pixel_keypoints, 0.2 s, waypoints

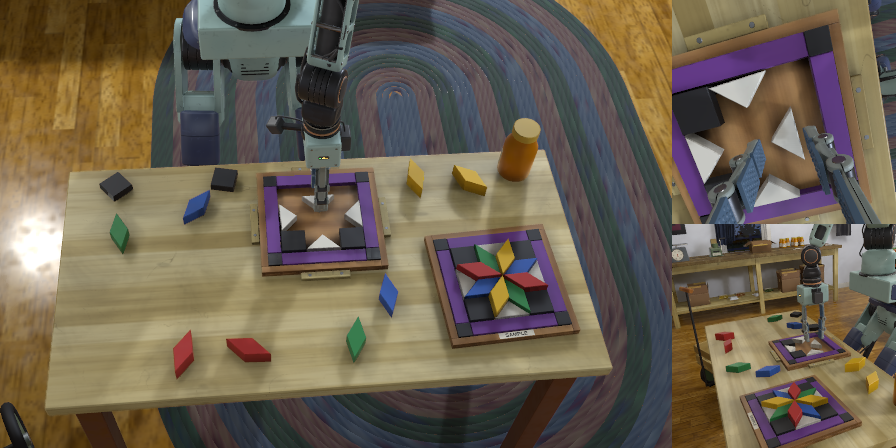R -31 -63 1611, -4 58 81, -10 -81 58, 45. Base. Camera 1334, 4 -58 -81

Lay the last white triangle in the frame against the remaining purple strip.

R484391504484472504481432504 B500500500
